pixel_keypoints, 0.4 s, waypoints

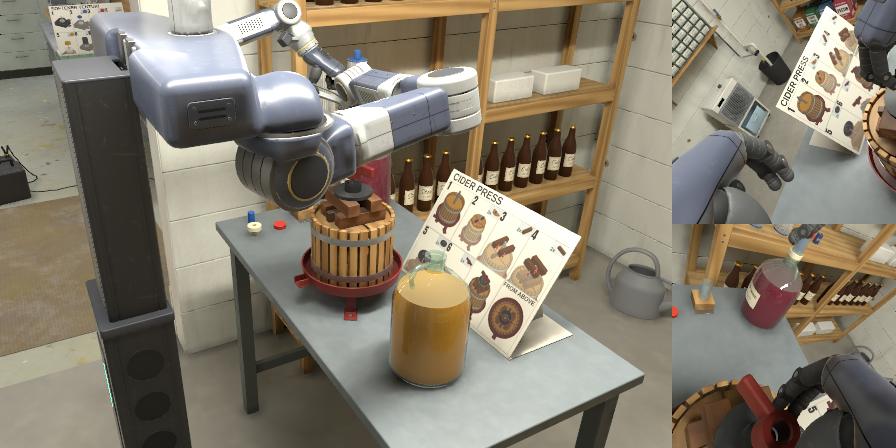R 39 -134 1386, -11 90 43, 33 -37 87, 31, tips 15 24 124, 24 70 125, 6 71 125, -10 43 56, -22 42 51. L -19 -307 1548, -1 89 46, -98 -10 18, 50, tips 15 -14 125, 24 -79 126, 7 -79 126, -10 -40 66, -21 -39 60. Base. Camera 1604, 0 -89 -46

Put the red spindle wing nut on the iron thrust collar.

R522336495510412510523410491t502514497i499494499m500492497r500500500l501499500 L492247500477318501506320500t500500500m500500500l500500499 B500500500
